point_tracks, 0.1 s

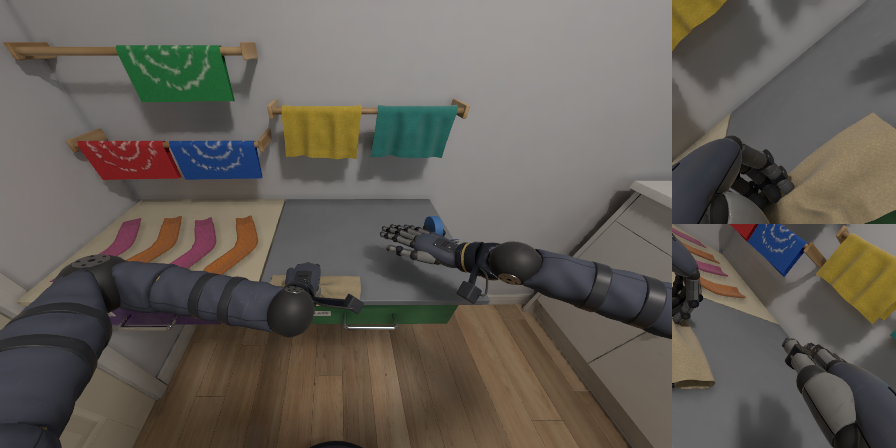R 181 104 564, -25 55 80, -62 -72 30, 30, tips 55 104 75, 26 144 97, 4 154 102, -17 145 98, -40 123 86. L -56 171 570, 0 60 80, 1 80 -60, 36, tips 15 -21 124, 21 -72 126, 4 -73 125, -12 -73 121, -28 -75 109. Base. Head 0 39. Camera 1317, 0 -78 -63
0: (436.1, 241.4, 0.468)
1: (414.3, 272.2, 0.556)
2: (400.0, 256.7, 0.571)
3: (0.055, 0.104, 0.075)
4: (0.026, 0.144, 0.097)
5: (0.004, 0.154, 0.102)
6: (-0.017, 0.145, 0.098)
7: (-0.040, 0.123, 0.086)
10: (308.7, 269.4, 0.474)
11: (312.5, 301.4, 0.553)
12: (313.7, 279.7, 0.587)
13: (0.015, -0.021, 0.124)
14: (0.021, -0.072, 0.126)
15: (0.004, -0.073, 0.125)
16: (-0.012, -0.073, 0.121)
17: (-0.028, -0.075, 0.109)
base: (0.000, 0.000, 0.000)
head: (-0.001, 0.681)

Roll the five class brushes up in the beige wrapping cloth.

5: (0.004, 0.153, 0.102)
7: (-0.040, 0.122, 0.086)
10: (308.6, 271.5, 0.472)
11: (312.6, 301.2, 0.554)
12: (313.7, 280.9, 0.585)
13: (0.015, -0.026, 0.124)
14: (0.021, -0.069, 0.125)
16: (-0.012, -0.067, 0.121)
17: (-0.028, -0.069, 0.109)
